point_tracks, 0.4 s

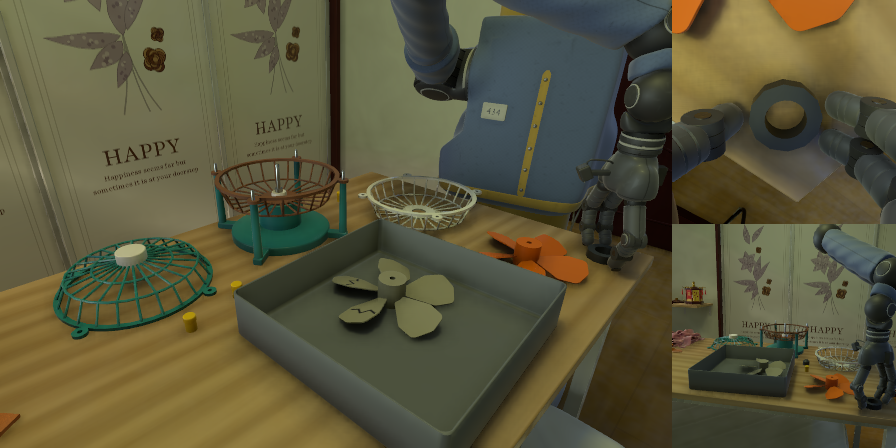R 486 40 753, 2 88 47, 14 -47 87, 57, tips 0 -41 177, 15 39 178, -15 38 178. Base. Camera 384, -1 -90 -43
0: (626.1, 183.4, 0.697)
1: (615.3, 256.9, 0.720)
2: (596.9, 234.9, 0.787)
3: (0.000, -0.041, 0.177)
4: (0.015, 0.039, 0.178)
5: (-0.015, 0.038, 0.178)
base: (0.000, 0.000, 0.000)

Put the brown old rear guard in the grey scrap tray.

0: (627.2, 176.6, 0.692)
1: (617.1, 251.6, 0.712)
2: (597.1, 228.4, 0.784)
3: (0.000, -0.044, 0.177)
4: (0.015, 0.042, 0.178)
5: (-0.015, 0.042, 0.178)
